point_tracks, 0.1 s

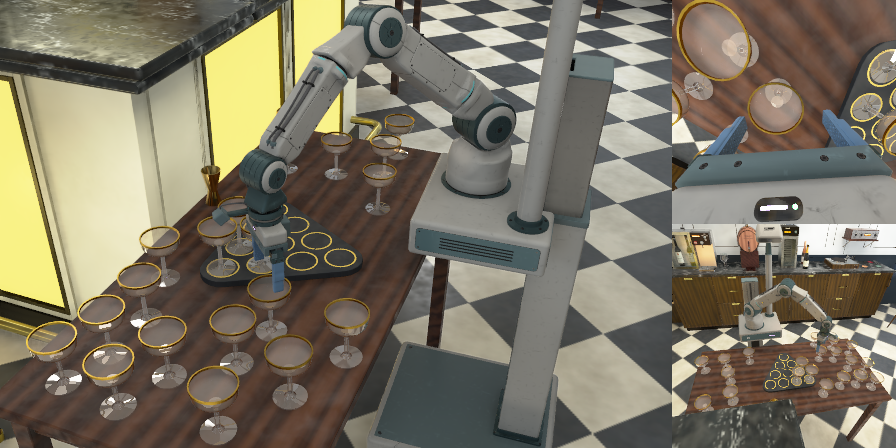R -136 91 1453, -1 84 54, -41 -50 77, 105. Base. Camera 1015, 1 -84 -54
0: (264.8, 218.1, 1.388)
1: (278.0, 286.2, 1.405)
2: (257.1, 252.0, 1.501)
base: (0.000, 0.000, 0.000)

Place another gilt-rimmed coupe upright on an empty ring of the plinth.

0: (265.6, 223.6, 1.382)
1: (278.9, 292.1, 1.398)
2: (257.2, 257.9, 1.494)
